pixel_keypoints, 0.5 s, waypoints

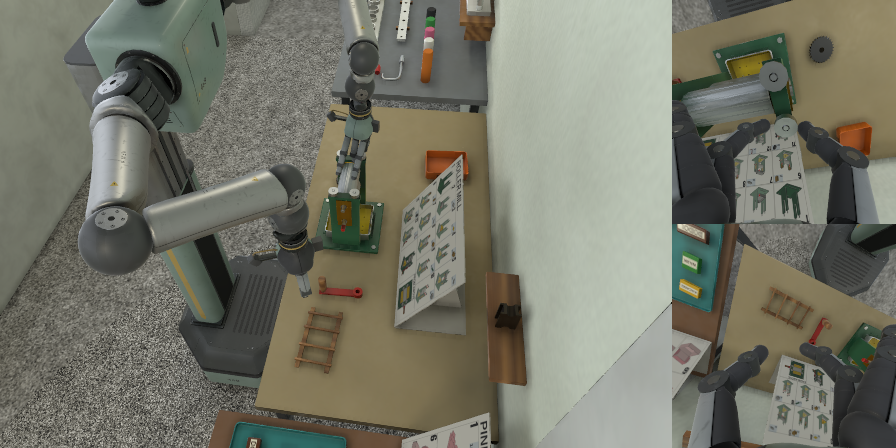R -77 126 1119, 5 62 78, -32 -73 60, 36, tips 0 -28 145, 23 102 129, 0 26 147, -23 102 129. L 72 -203 1465, 5 62 78, 43 -72 55, 31, tips 0 25 145, 23 -102 129, 0 -24 146, -23 -100 132. Base. Camera 1277, -5 -62 -78

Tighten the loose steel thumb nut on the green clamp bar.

R458535500468598500461568500t500500499i500499501m500500499r500500500 L523345500517385501530402498t500500500i500500500m500500500r500496497 B500500500
